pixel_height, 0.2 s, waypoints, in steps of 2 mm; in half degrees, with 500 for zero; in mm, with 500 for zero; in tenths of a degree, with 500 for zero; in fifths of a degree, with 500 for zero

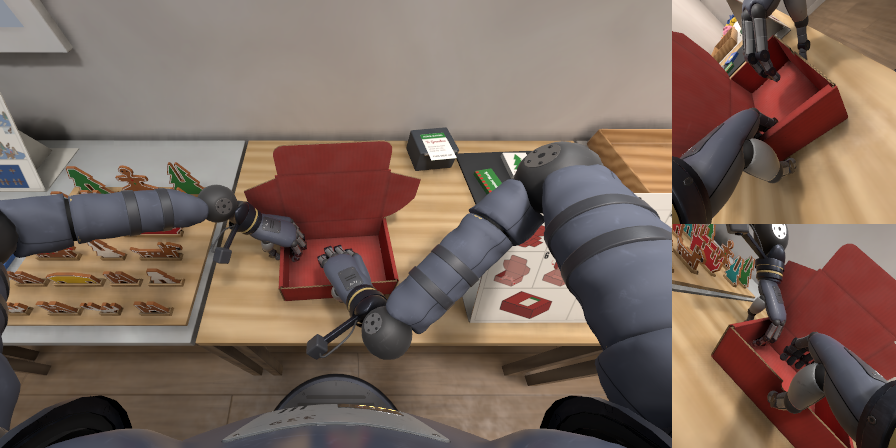R -10 577 255, -16 93 34, -38 -38 84, 53, tips 15 13 124, 21 80 125, 4 80 125, -13 80 122, -27 83 109. L -124 627 335, 0 100 0, -100 0 -4, 26, tips 14 -27 124, 21 -67 126, 4 -67 126, -13 -68 122, -28 -69 109. Base. Head 0 56. Camera 1449, 0 82 57, 100 0 0

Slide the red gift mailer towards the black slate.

R330277436500500500498t500502500m500500500r500500500 L285255411500500500499t500500500i500500500m500500500r500500500l500500500 B508500501
